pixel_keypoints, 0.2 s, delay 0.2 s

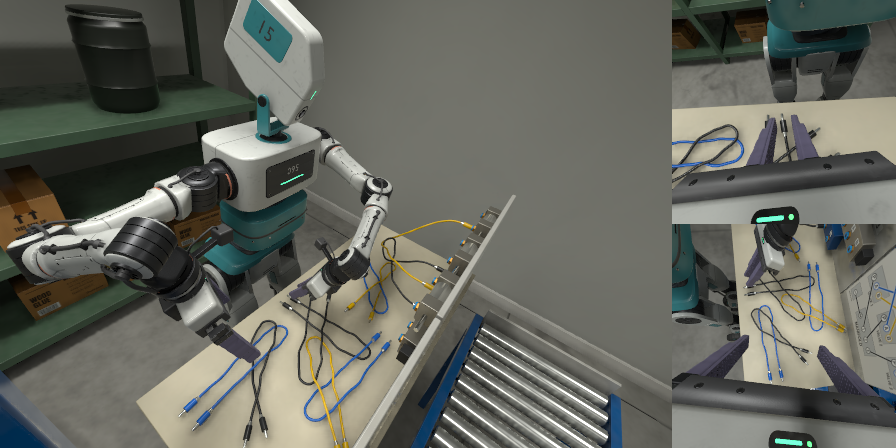R -188 189 574, 19 62 76, 60 54 -59, 128. L -113 199 915, -60 40 69, 53 -44 72, 28. Base. Camera 764, 14 -80 -59

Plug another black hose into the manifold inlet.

R366607500 L483592521466601519456615519 B500500500
